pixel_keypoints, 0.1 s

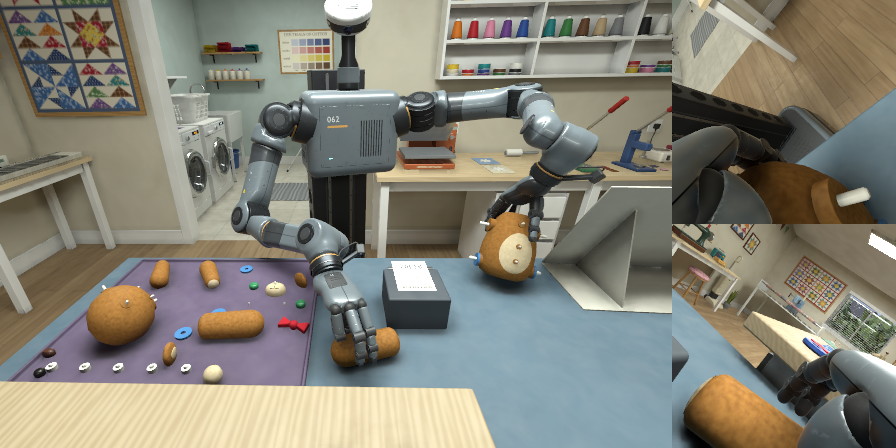R 37 214 577, 17 99 1, 26 -4 -96, 69, tips 18 8 124, 28 93 125, 6 93 124, -13 40 65. L 428 20 781, -23 97 7, 20 12 -97, 95, tips 17 9 123, 29 -101 124, 6 -105 126, -17 -98 122. Base. Camera 469, -2 -91 -42

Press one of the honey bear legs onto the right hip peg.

R507584507510669520529698493t499480497i500498500m500498500r500501501 L690437499693516509662506490t503449500i504532502m495523499r494505501 B500500500
